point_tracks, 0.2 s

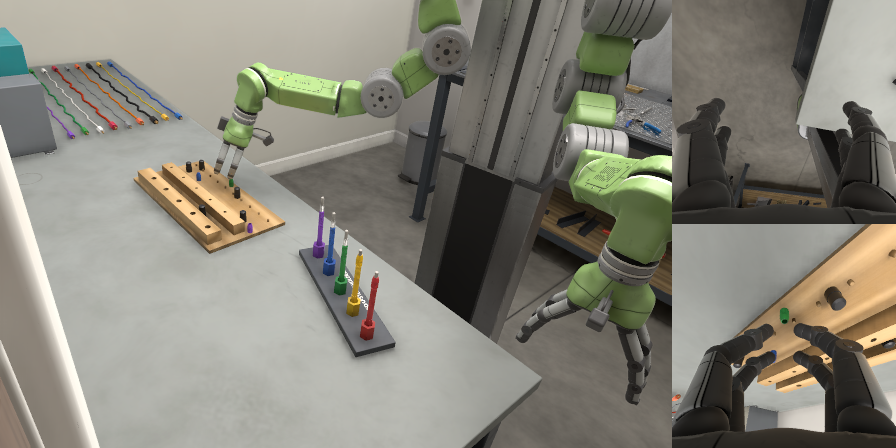R -295 -148 1309, -41 77 49, 3 54 -84, 22, tips 19 -19 147, 18 19 147, -18 19 147, -18 -19 146. L 338 182 677, -8 84 54, -76 -40 51, 126, tips 18 74 147, 18 -74 147, -18 -74 147, -18 74 147. Base. Camera 670, 8 -84 -54
0: (238.5, 128.8, 1.250)
1: (225.8, 164.2, 1.326)
2: (223.3, 171.2, 1.291)
3: (0.019, -0.019, 0.147)
4: (0.018, 0.019, 0.147)
5: (-0.018, 0.019, 0.147)
6: (-0.018, -0.019, 0.146)
10: (612.3, 288.4, 0.612)
11: (528.2, 327.6, 0.715)
12: (635.5, 385.0, 0.640)
13: (0.018, 0.074, 0.147)
14: (0.018, -0.074, 0.147)
15: (-0.018, -0.074, 0.147)
16: (-0.018, 0.074, 0.147)
base: (0.000, 0.000, 0.000)

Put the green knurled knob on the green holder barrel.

0: (238.3, 129.6, 1.250)
1: (225.5, 164.8, 1.326)
2: (222.9, 171.9, 1.291)
5: (-0.018, 0.019, 0.146)
6: (-0.018, -0.019, 0.147)
10: (612.5, 288.5, 0.612)
11: (528.3, 327.7, 0.715)
12: (635.6, 385.1, 0.640)
